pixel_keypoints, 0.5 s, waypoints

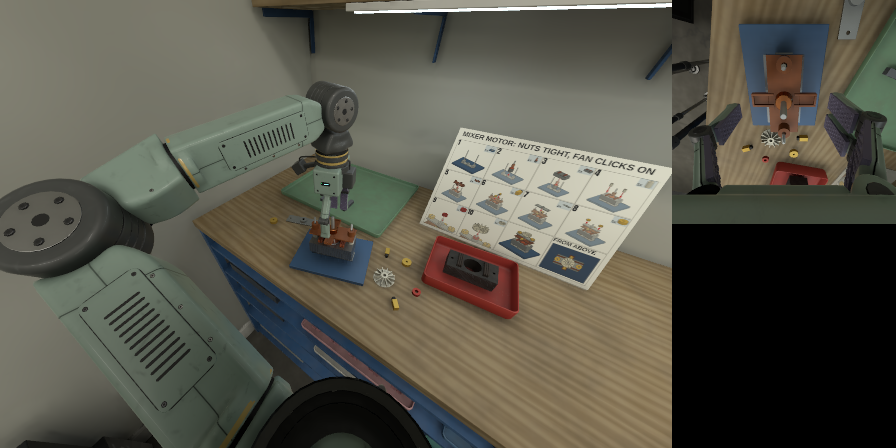R -8 -13 539, 0 74 67, 29 -64 71, 98. Base. Head 3 42. Camera 1349, 0 -74 -67

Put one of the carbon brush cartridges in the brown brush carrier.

R495411471 B500500500
